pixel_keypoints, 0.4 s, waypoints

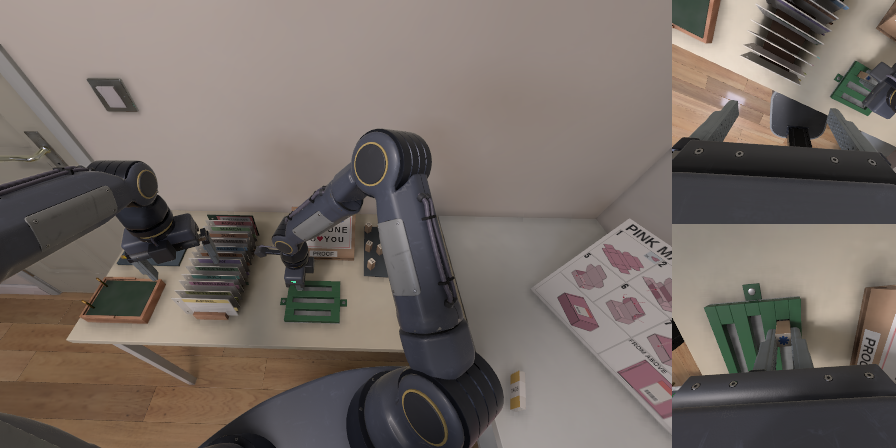R -102 168 809, 0 65 76, 3 -76 64, 16. L -314 86 583, 0 65 76, 94 -25 22, 110. Base. Camera 776, 0 -65 -76

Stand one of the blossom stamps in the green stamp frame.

R459554509463592515464583502 L321505500381547500315574500 B500500500
